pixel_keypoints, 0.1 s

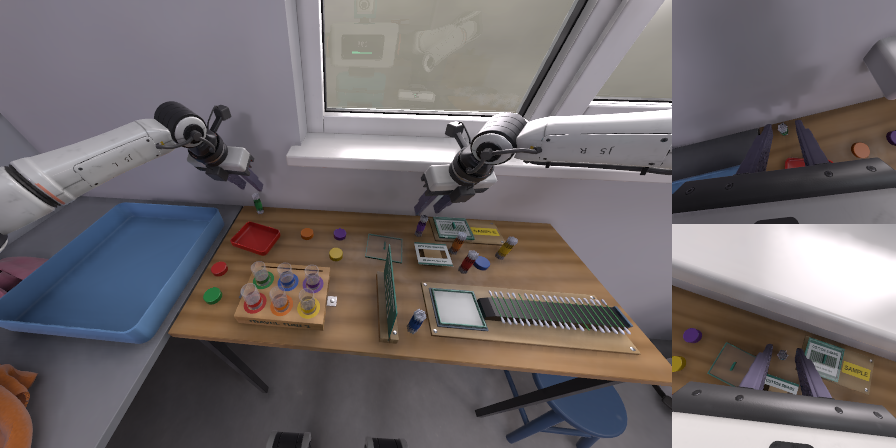R 245 -42 595, -4 35 93, 99 -7 7, 42. L -246 -112 646, 10 24 96, 98 13 -14, 43. Base. Camera 490, 0 -72 -70

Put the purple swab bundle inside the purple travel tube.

R614440500579476500602474500 L395410532425440530405439525 B500500500
